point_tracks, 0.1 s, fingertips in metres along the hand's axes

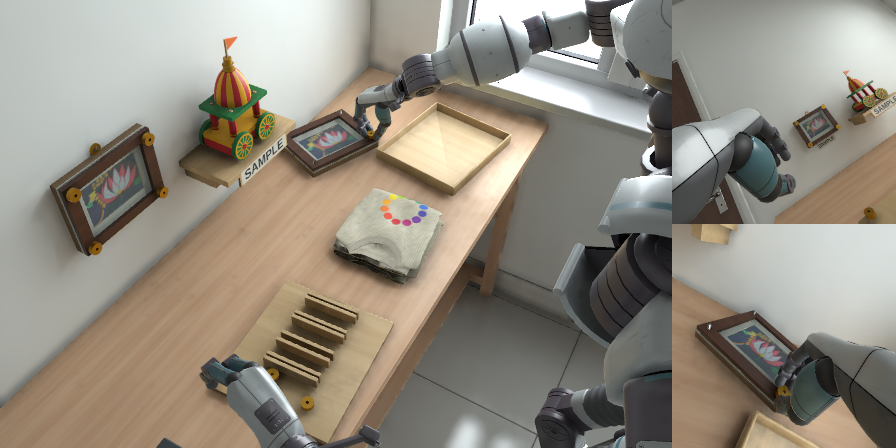R 97 -251 1754, -3 68 73, -76 -49 43, 13, tips 21 40 152, 33 74 154, 8 74 154. L -161 249 978, -55 9 83, 47 85 22, 24, tips 21 -35 153, 30 -80 155, 6 -80 155. Base. Camera 1112, -1 -71 -71
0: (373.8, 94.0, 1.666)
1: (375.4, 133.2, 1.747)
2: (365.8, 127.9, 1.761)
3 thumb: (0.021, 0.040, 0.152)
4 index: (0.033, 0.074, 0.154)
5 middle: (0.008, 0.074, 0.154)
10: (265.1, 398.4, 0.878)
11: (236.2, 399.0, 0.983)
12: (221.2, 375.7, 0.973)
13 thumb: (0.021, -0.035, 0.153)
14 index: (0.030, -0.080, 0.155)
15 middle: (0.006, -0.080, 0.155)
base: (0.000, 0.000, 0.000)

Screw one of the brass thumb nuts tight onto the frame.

0: (373.9, 93.8, 1.665)
1: (373.6, 132.0, 1.749)
2: (367.8, 128.7, 1.757)
3 thumb: (0.025, 0.067, 0.142)
4 index: (0.031, 0.060, 0.149)
5 middle: (0.008, 0.061, 0.148)
10: (265.1, 398.7, 0.878)
11: (236.2, 399.2, 0.983)
12: (221.3, 375.9, 0.973)
